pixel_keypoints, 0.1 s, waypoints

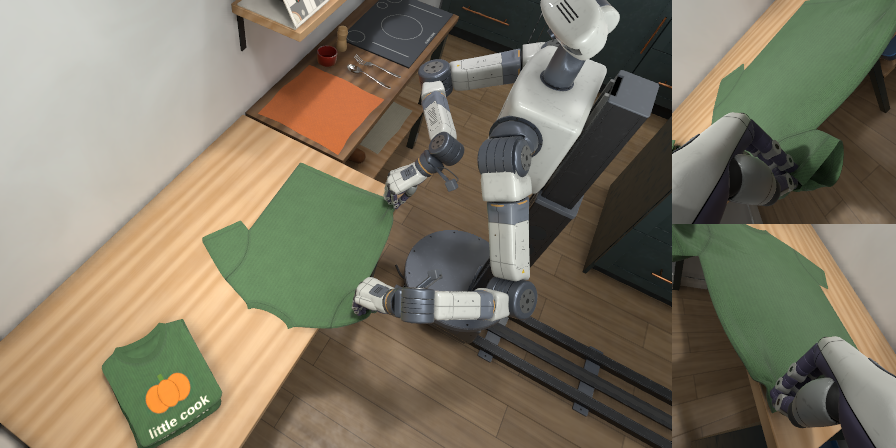R 177 -58 1351, -9 57 82, -96 16 -22, 0, tips 14 43 124, 20 49 125, 4 51 126, -12 47 122, -28 49 109. L 87 202 1167, -9 54 84, 72 61 -32, 0, tips 13 -39 125, 22 -49 125, 4 -50 125, -12 -47 122, -28 -49 109. Base. Camera 1917, 7 -56 -83

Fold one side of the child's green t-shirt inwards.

R568429500562468500556470500t505528486i499484493m501490495r500500500l500500500 L541587500536622500530614500t506467485i497519491m500509495r500500500l500499500 B500500500
